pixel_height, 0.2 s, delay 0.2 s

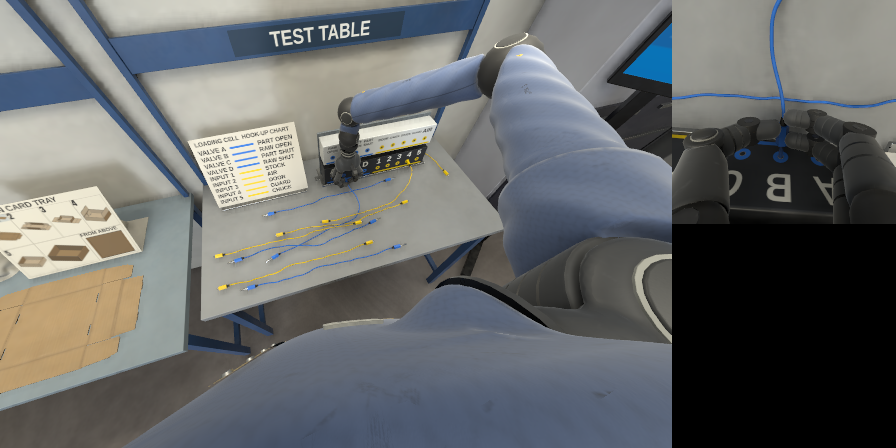R 49 796 735, 1 100 4, -95 2 -31, 3, tips 0 -15 159, 15 9 160, -15 12 161. Base. Head -17 57. Camera 841, 0 85 53, 100 0 0

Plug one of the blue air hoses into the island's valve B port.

R345179046500500500497t500521485i500482488m500480487 B500500500 E501500
